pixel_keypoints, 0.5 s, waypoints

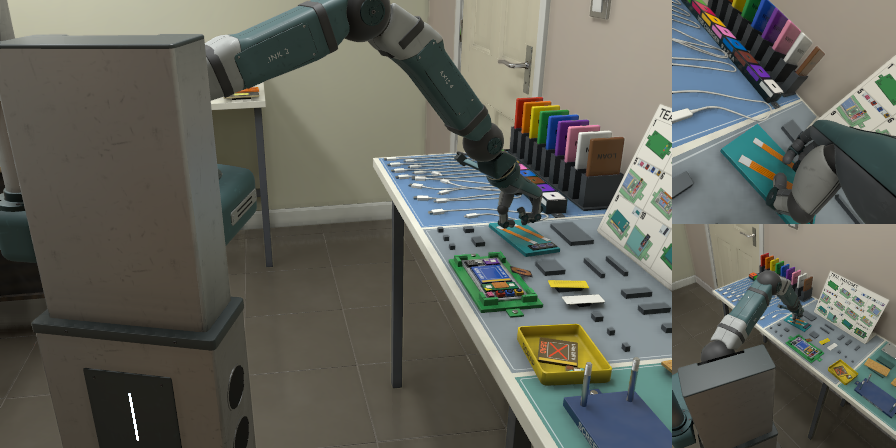R 379 9 1369, 1 91 42, 93 -16 32, 8, tips 18 31 106, 18 63 107, 7 44 74. Base. Camera 573, -3 -92 -38

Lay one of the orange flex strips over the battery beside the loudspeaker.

R685440506672521505685517506t500499500i500500500m500500500 B500500500
